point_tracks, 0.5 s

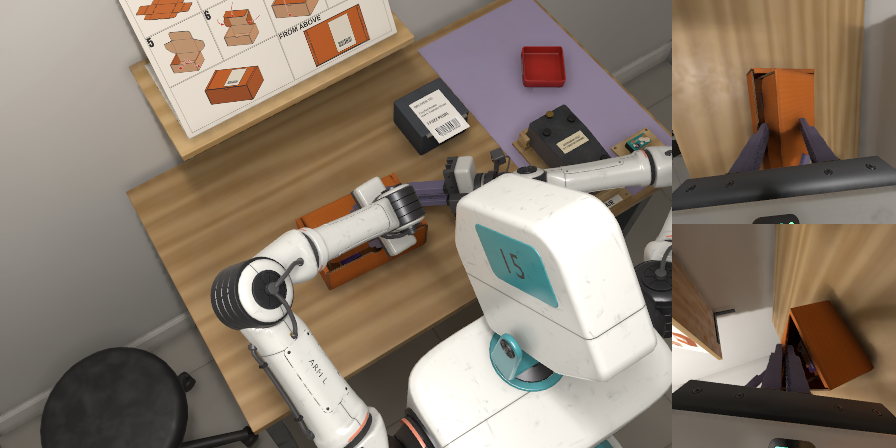R 109 -54 1405, -91 4 42, 30 75 59, 8. L 57 4 1371, -16 11 98, -51 -86 1, 57. Base. Camera 1341, -7 -46 -89
0: (452.3, 191.1, 1.355)
1: (389.6, 189.2, 1.397)
2: (393.3, 200.2, 1.413)
10: (379.7, 217.6, 1.253)
11: (354.9, 207.5, 1.371)
12: (375.8, 242.6, 1.370)
base: (0.000, 0.000, 0.000)

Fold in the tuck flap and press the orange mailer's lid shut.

0: (452.7, 191.6, 1.356)
1: (388.6, 185.6, 1.392)
2: (395.2, 205.1, 1.420)
10: (379.6, 217.4, 1.253)
11: (355.1, 207.3, 1.371)
12: (375.8, 242.0, 1.371)
